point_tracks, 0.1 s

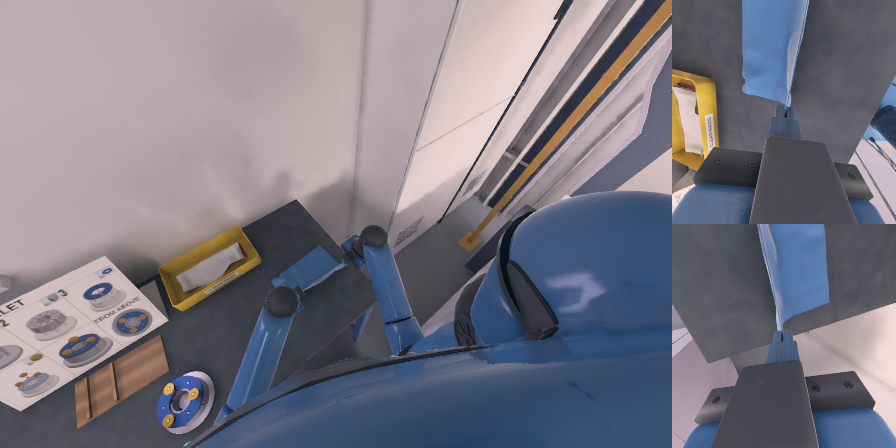R 38 127 864, -29 39 87, -57 -80 17, 2. L -143 239 782, -7 25 96, 57 80 -17, 2. Base. Camera 906, 0 -58 -81
0: (358.4, 248.5, 0.759)
1: (347.5, 261.1, 0.862)
2: (343.9, 256.1, 0.866)
10: (286.2, 299.0, 0.666)
11: (292.6, 300.1, 0.780)
12: (288.9, 294.3, 0.784)
base: (0.000, 0.000, 0.000)

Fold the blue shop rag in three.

0: (359.8, 251.9, 0.763)
1: (349.0, 264.6, 0.865)
2: (345.5, 259.6, 0.869)
10: (287.9, 302.9, 0.670)
11: (294.1, 303.5, 0.783)
12: (290.8, 298.3, 0.787)
